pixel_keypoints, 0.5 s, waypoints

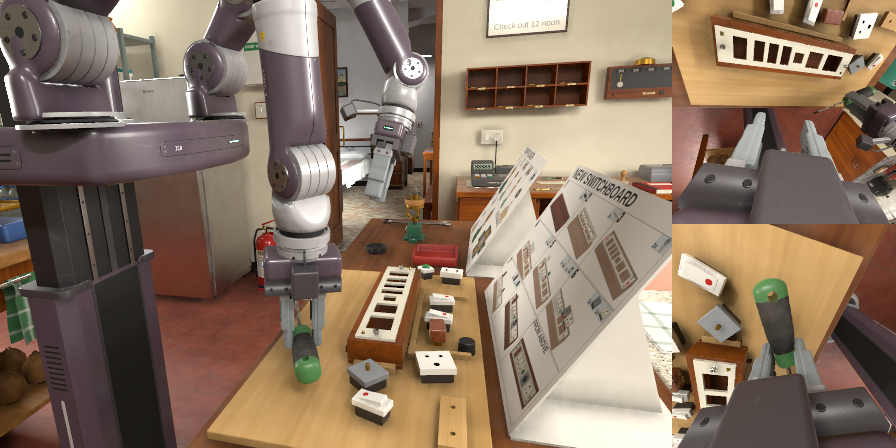R -45 148 577, -2 94 34, -99 3 -16, 27. L 73 -57 778, -26 97 -1, -22 -7 -97, 47. Base. Camera 363, -3 -97 -24

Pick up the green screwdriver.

R480519484486623523476635513 L558364433538431360544467359 B500500500
